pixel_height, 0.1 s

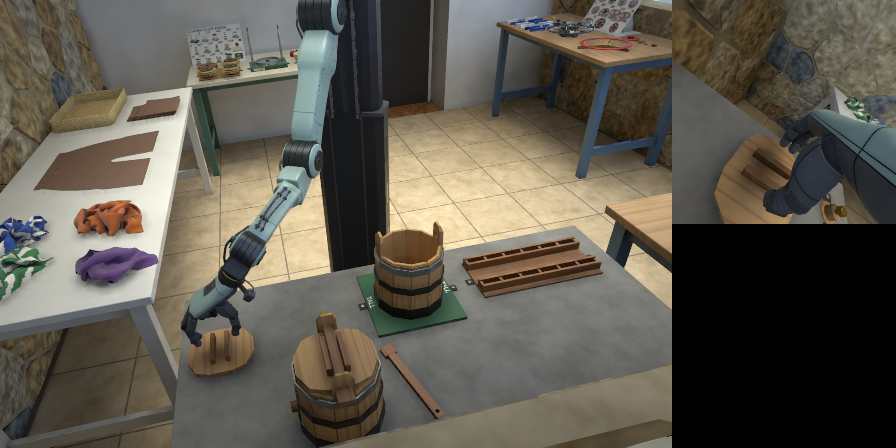R -375 866 820, 0 100 1, -98 0 -20, 75, tips 20 11 149, 31 105 150, 8 105 150, -13 48 80. Base. Camera 935, -4 56 83, 100 8 0

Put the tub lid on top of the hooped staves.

R215334069499500500491t500504500i500495500m500495500r500500500 B500500500
